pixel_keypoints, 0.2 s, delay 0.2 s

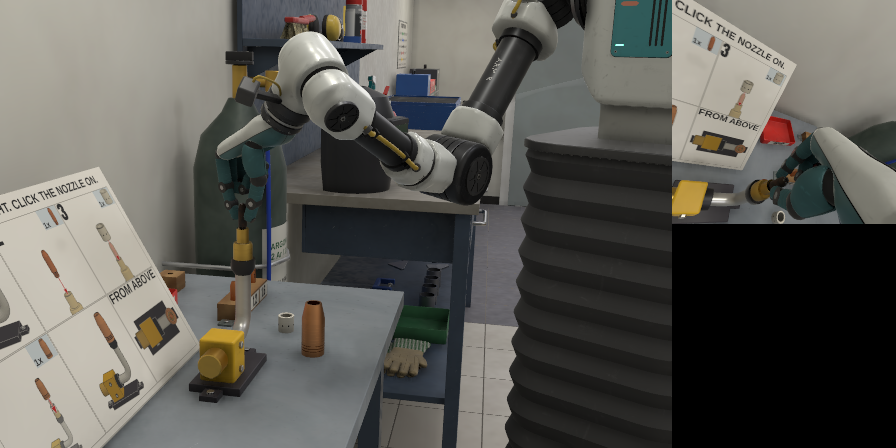R -128 -18 1031, -2 97 23, -82 -15 56, 1, tips 15 35 125, 16 59 126, 7 43 74, -10 40 66, -21 39 59. Base. Camera 1256, 2 -97 -23

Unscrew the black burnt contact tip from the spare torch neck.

R406349500412480504401479496t501512495i502488495m500500496r500500497l501500497 B500500500
